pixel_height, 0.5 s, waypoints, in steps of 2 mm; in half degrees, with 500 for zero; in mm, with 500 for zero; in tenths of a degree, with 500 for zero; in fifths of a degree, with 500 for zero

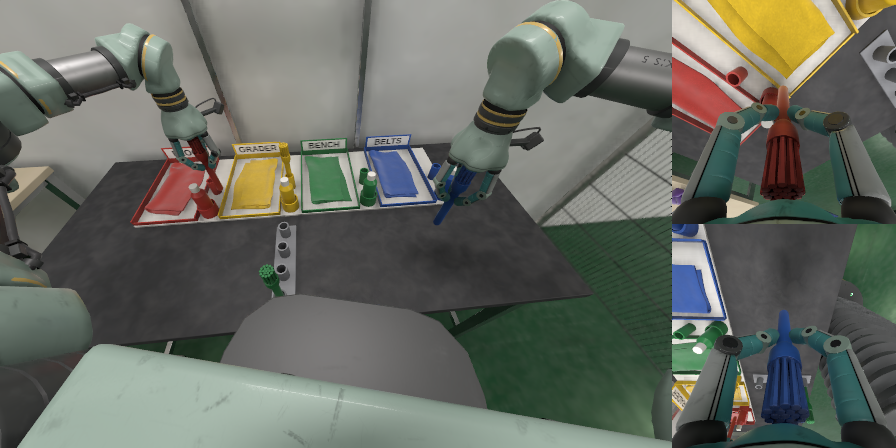R 239 326 328, 0 100 0, -39 0 -92, 12, tips 0 -15 146, 13 7 146, -10 6 146. L -348 376 498, 0 100 0, 98 0 -21, 12, tips 0 13 146, 13 -8 146, -13 -7 146. Base. Head 8 52. Camera 1385, 0 79 61, 100 0 0

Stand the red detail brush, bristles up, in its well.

R452194530500500500488t501513493i485491491m513492492 L193151495500492500488t500488494i485508491m515508491 B500500500
